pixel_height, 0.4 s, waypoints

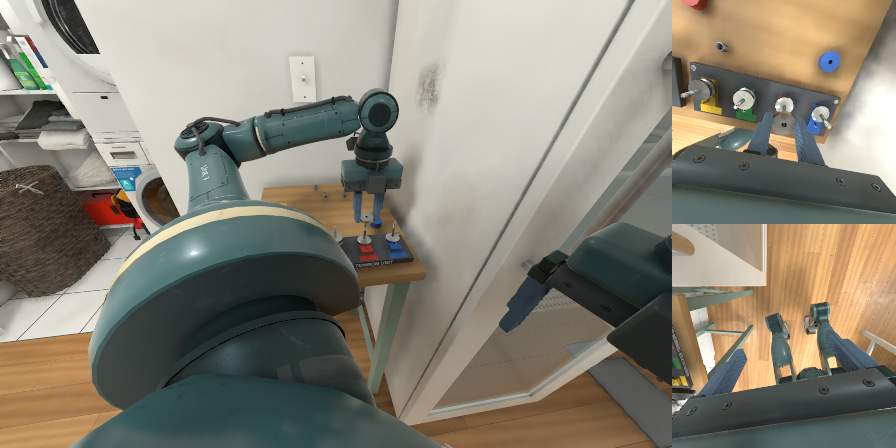R 205 211 72, 0 100 0, 43 0 -90, 110. L 68 276 411, 0 100 0, 99 0 14, 31. Base. Head 65 36. Camera 378, 0 59 81, 100 0 0

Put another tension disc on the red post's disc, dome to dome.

R587381167 L366217094500500500492 B500500500 E500500
